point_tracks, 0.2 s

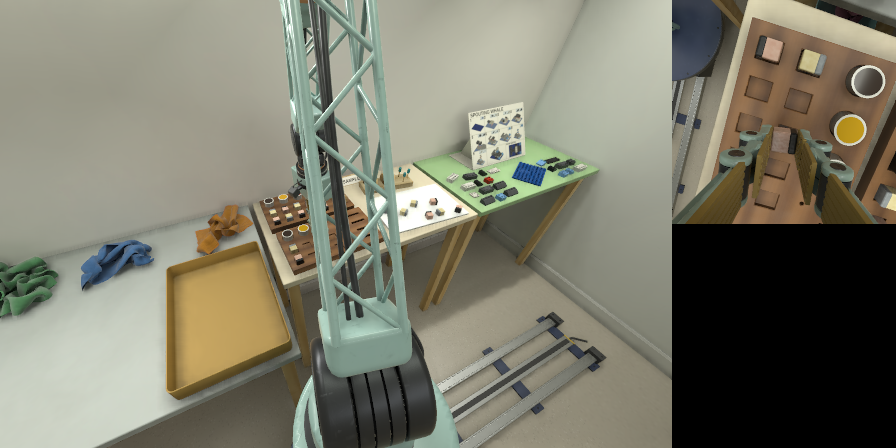R -61 21 942, 3 73 68, -58 -54 61, 28. Base. Camera 738, 0 -74 -67
0: (314.7, 202.0, 0.860)
1: (321.2, 233.0, 0.927)
2: (313.7, 225.2, 0.957)
base: (0.000, 0.000, 0.000)

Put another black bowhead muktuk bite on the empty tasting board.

0: (304.9, 206.6, 0.861)
1: (310.4, 237.8, 0.926)
2: (304.8, 229.3, 0.957)
